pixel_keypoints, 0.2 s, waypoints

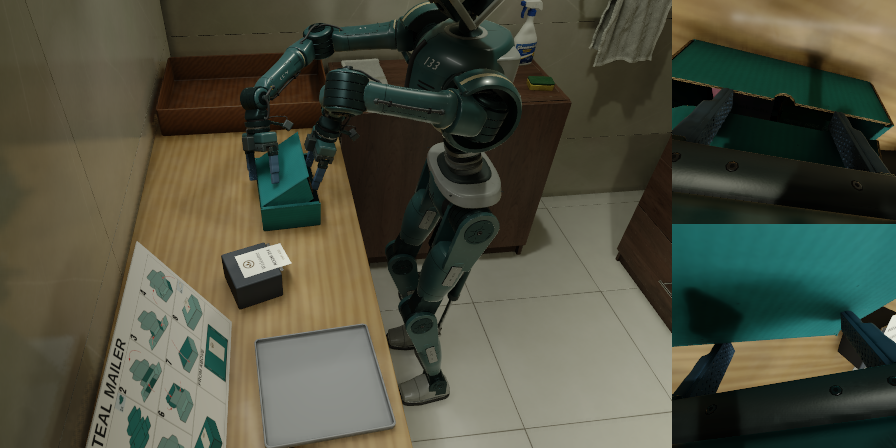R -196 -126 1492, 8 97 22, 60 13 -79, 110. L -66 -140 1525, -31 75 58, 19 65 -74, 99. Base. Camera 986, 1 -75 -66

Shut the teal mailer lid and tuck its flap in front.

R423365500417428502441435503 L488372503480446500472407505 B500500500
